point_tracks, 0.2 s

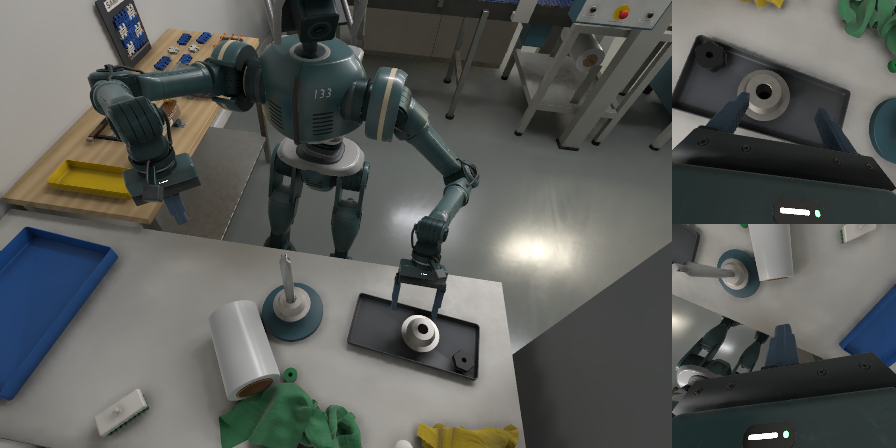R -304 -15 685, 0 68 73, -86 37 -35, 0. L 199 214 890, -13 95 29, -99 -16 6, 92. Base. Camera 938, 3 -60 -80
0: (156.8, 166.6, 0.597)
1: (184.7, 213.7, 0.688)
2: (174.3, 217.4, 0.681)
10: (423.1, 264.0, 0.855)
11: (391.4, 303.4, 0.893)
12: (435.4, 311.0, 0.886)
base: (0.000, 0.000, 0.000)

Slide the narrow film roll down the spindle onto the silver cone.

0: (156.8, 166.6, 0.597)
1: (184.8, 213.7, 0.688)
2: (174.2, 217.4, 0.681)
